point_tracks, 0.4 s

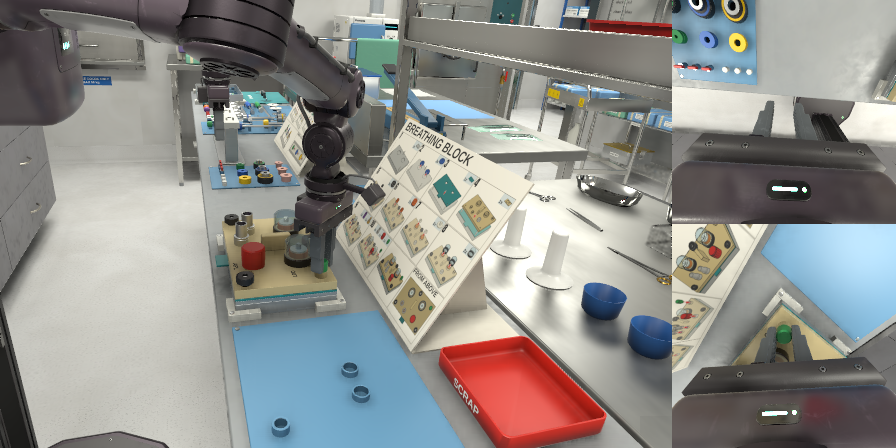R -24 64 830, -6 91 41, -48 33 -81, 20. L -287 -222 1211, -5 91 40, 28 40 -87, 27. Base. Camera 1321, 6 -91 -40
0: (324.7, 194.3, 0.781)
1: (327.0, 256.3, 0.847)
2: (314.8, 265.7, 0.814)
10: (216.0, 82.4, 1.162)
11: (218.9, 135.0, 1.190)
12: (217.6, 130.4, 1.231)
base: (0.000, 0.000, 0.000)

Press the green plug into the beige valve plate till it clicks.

0: (324.0, 196.2, 0.783)
1: (329.2, 256.3, 0.854)
2: (312.5, 269.4, 0.809)
10: (215.6, 82.3, 1.162)
11: (218.5, 134.9, 1.190)
12: (217.2, 130.3, 1.230)
base: (0.000, 0.000, -0.001)
